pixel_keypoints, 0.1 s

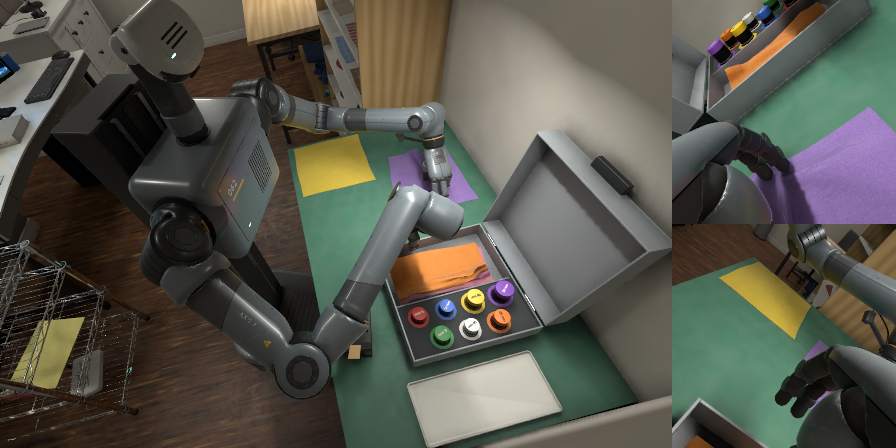R 177 24 832, 13 58 80, -21 -77 60, 56, tips 17 11 124, 27 83 125, 6 83 125, -13 40 67. L 300 -113 1055, 13 54 83, -24 -79 56, 82, tips 17 2 124, 28 -95 124, 6 -99 124, -13 -40 67. Base. Camera 1599, -13 -58 -80

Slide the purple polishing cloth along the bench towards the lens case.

R572467500576533497565495503t500500500i500500500m500500500r500500499 L601413490588433494603473489t500498500i500502500m500499500r500500500 B500500500
